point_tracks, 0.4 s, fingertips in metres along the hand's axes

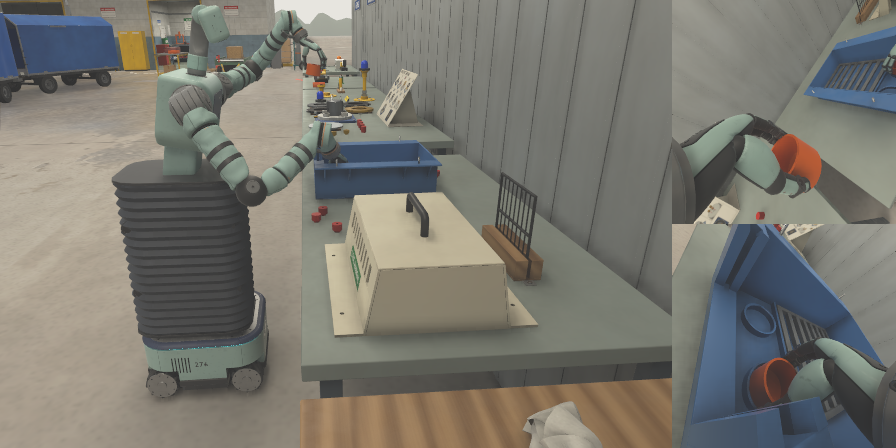R 11 -146 1634, 3 93 36, 64 -29 71, 65, tips 13 0 105, 17 79 106, 3 78 106. L -91 -638 1949, 3 93 36, -97 -6 22, 54, tips 13 -7 105, 18 -73 105, 4 -74 106. Base. Camera 507, -2 -93 -37
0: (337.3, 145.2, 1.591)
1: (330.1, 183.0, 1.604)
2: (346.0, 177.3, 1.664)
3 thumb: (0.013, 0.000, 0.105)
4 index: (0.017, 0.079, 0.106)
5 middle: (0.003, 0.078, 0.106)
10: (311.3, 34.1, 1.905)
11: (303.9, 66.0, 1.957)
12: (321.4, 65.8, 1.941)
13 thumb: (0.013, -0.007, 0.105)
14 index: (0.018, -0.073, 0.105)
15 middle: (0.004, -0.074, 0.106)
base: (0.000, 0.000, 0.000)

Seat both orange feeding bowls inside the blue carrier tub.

0: (337.3, 140.3, 1.586)
1: (329.7, 178.4, 1.598)
2: (346.2, 172.7, 1.660)
3 thumb: (0.013, -0.001, 0.105)
5 middle: (0.003, 0.080, 0.106)
10: (312.4, 36.7, 1.891)
11: (306.5, 68.7, 1.940)
12: (320.8, 68.5, 1.930)
13 thumb: (0.014, -0.025, 0.103)
14 index: (0.017, -0.062, 0.105)
15 middle: (0.004, -0.069, 0.105)
